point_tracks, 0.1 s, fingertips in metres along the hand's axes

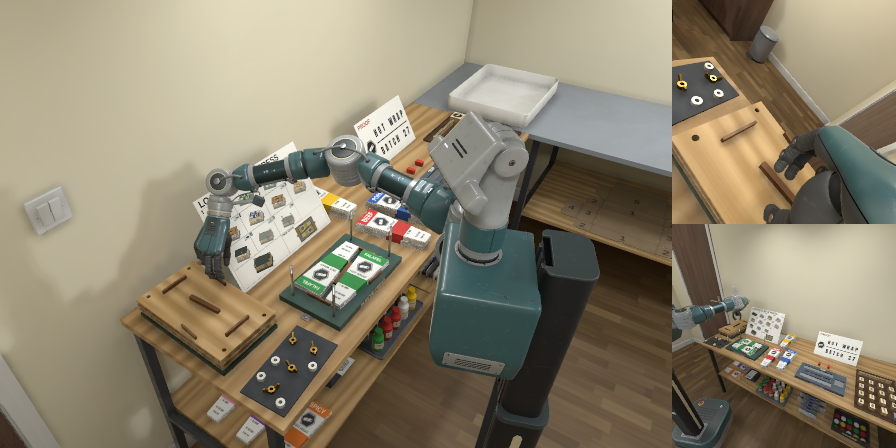R -294 114 1318, 1 79 61, -25 59 -77, 34, tips 15 22 124, 24 71 125, 6 71 125, -10 40 66, -21 39 59. Base. Camera 1062, 0 -79 -61
0: (214.3, 230.9, 1.245)
1: (225.8, 260.5, 1.339)
2: (217.0, 274.2, 1.298)
3 thumb: (0.015, 0.022, 0.124)
4 index: (0.024, 0.071, 0.125)
5 middle: (0.006, 0.071, 0.125)
6 ring: (-0.010, 0.040, 0.066)
7 little: (-0.021, 0.039, 0.059)
base: (0.000, 0.000, 0.000)

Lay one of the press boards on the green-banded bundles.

0: (202.2, 244.9, 1.246)
1: (215.8, 273.6, 1.339)
2: (203.6, 287.1, 1.300)
4 index: (0.024, 0.072, 0.125)
7 little: (-0.021, 0.039, 0.060)
